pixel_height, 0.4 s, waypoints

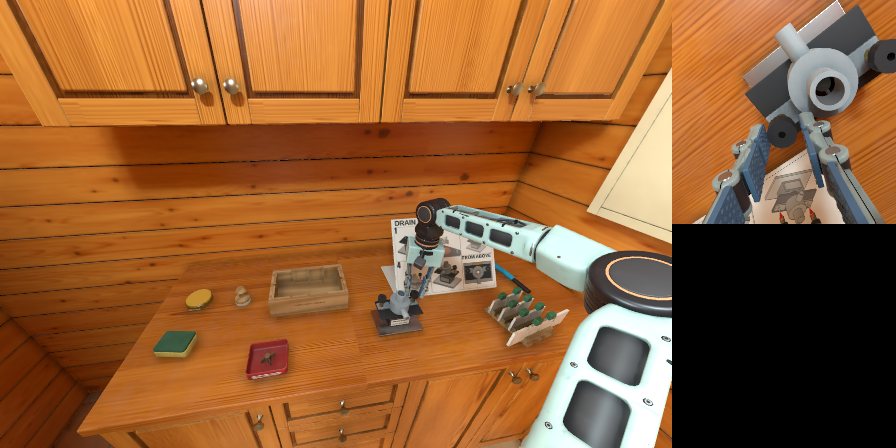R 256 535 535, 0 100 0, -97 0 23, 32. Base. Camera 662, 0 48 88, 100 0 0

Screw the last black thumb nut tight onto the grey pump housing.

R414289126500500500468 B500500500
